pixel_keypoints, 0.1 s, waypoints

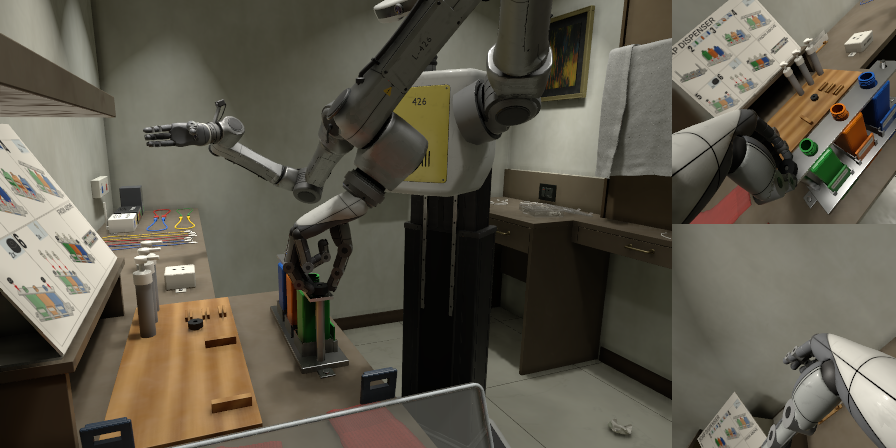R -445 -249 1187, -1 23 -97, -100 9 3, 104, tips 9 -10 133, 25 112 135, 7 113 135, -11 113 131. L -24 90 680, 1 98 20, 100 -2 4, 18, tips 16 -34 133, 24 -68 135, 5 -67 135, -11 -47 60. Base. Camera 361, -1 -98 -20

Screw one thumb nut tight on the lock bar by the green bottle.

R350359500358357501313364500 L482471503491585501476585505t498467486i499519493m501516492r500501500 B501500500
